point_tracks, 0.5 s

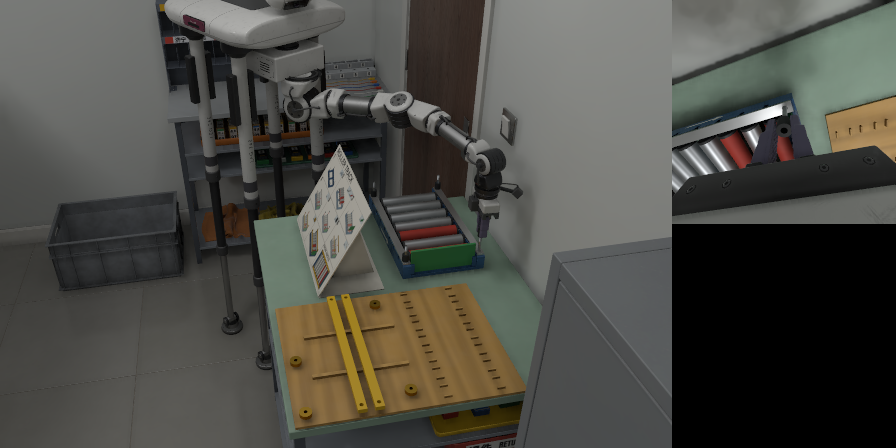R 421 20 1885, 2 84 54, 11 54 -83, 19. Base. Camera 1169, -2 -84 -54
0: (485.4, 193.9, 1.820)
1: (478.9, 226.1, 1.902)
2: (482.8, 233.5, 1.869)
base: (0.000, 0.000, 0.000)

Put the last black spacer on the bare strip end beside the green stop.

0: (485.1, 195.8, 1.823)
1: (479.1, 228.8, 1.901)
2: (482.1, 234.4, 1.876)
